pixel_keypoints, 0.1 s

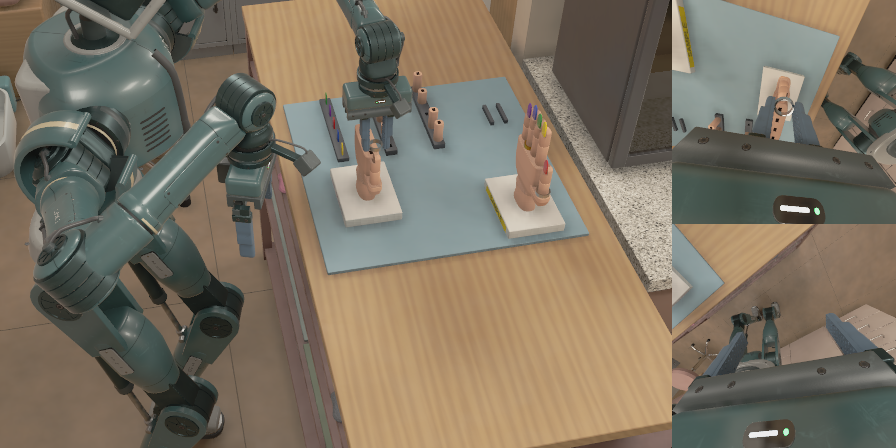R -114 -7 1421, 1 71 70, -15 70 -70, 110. L 70 -144 1749, 0 71 70, -98 14 -14, 25. Base. Camera 2215, 0 -71 -70

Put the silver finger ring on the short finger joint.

R414396500 L540298502533381503544379501 B500500500
